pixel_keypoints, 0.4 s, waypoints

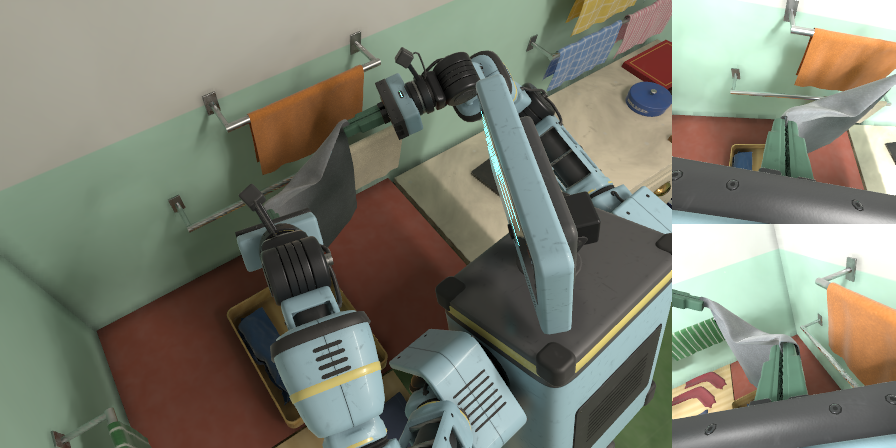R 26 -177 878, -91 38 15, -25 -80 54, 2. L -108 -9 763, -29 -31 91, 93 -32 18, 2. Base. Camera 1220, -3 -55 -83

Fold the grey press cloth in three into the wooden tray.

R573316500513361502511352499 L446530498437488498428492499 B500500500
